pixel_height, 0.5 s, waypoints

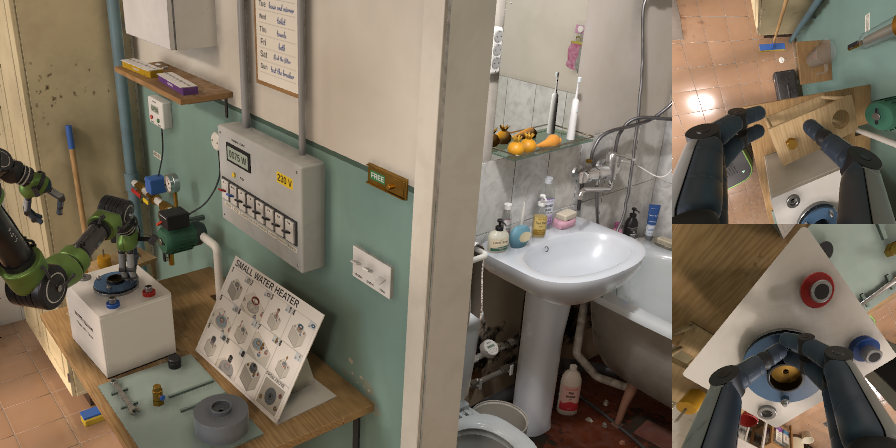R -563 969 1854, 0 100 0, -2 0 -100, 0, tips 0 -5 142, 12 4 145, -12 5 146. L -866 886 2089, 11 94 33, 91 -22 35, 42, tips 0 30 146, 12 -28 146, -12 -29 147. Base. Camera 1207, 0 40 92, 100 -1 0

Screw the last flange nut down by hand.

R130273241500416500514t500490503i500511503m500508501 L048213321500500500501t500500499i500500500m500500500 B500500500
